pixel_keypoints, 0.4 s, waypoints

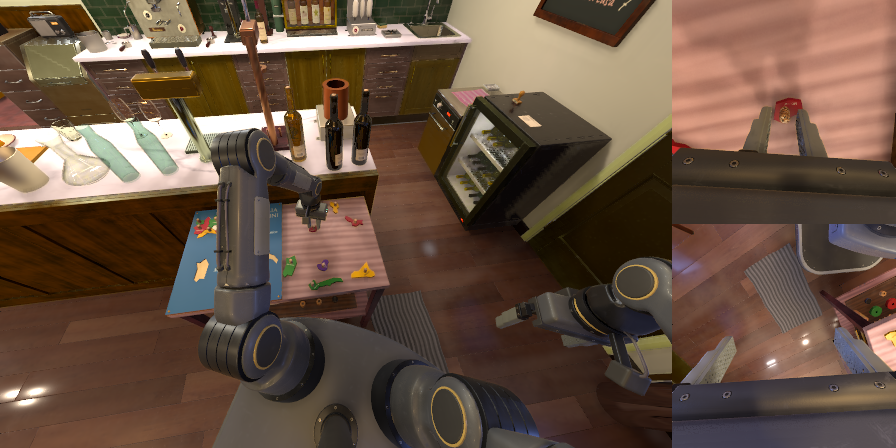R 391 210 439, 0 59 81, -96 -22 16, 110. L -89 5 906, 0 59 81, -98 -15 11, 27. Base. Camera 766, 0 -59 -81

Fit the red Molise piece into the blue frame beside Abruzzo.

R753634500 L475472502474500500480502503 B500500499
